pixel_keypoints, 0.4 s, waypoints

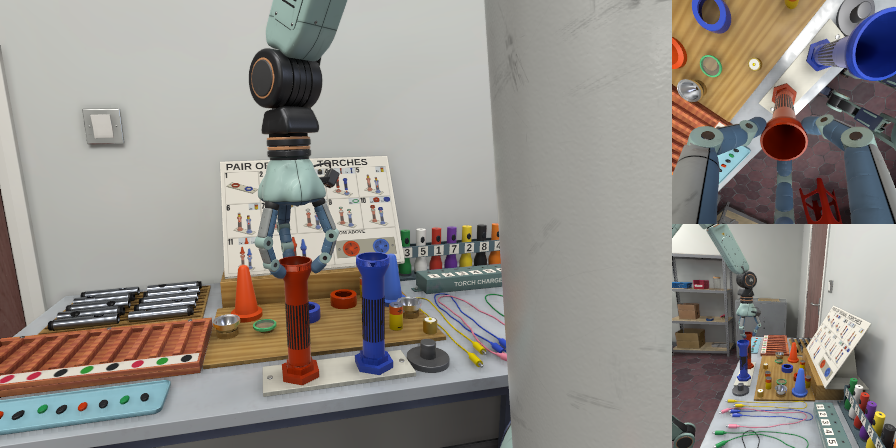R -59 56 582, 3 98 20, 37 17 -91, 44, tips 0 -30 146, 26 15 146, -26 16 146. Base. Camera 351, -3 -98 -19

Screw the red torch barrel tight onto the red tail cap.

R455433500468549487449563514t500515495i481489492m519489492 B500500500
